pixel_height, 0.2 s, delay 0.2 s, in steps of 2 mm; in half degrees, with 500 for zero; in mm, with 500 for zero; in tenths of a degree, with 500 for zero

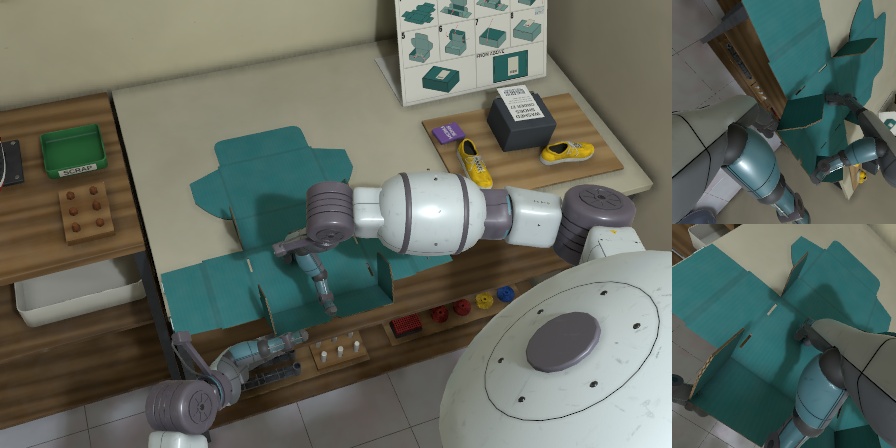R 26 1151 703, 18 91 -37, -39 42 82, 119, tips 21 -44 130, 30 159 131, 5 161 132. L -11 1115 573, 88 1 48, 23 -88 -41, 119, tips 21 14 152, 28 -130 153, 6 -130 154. Base. Camera 1995, 5 80 60, 100 -7 0

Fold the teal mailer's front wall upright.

R311292417492500497500t500500500i500500499m501499502 L283312452504491495500t500500500i504499500m500500500 B500500500
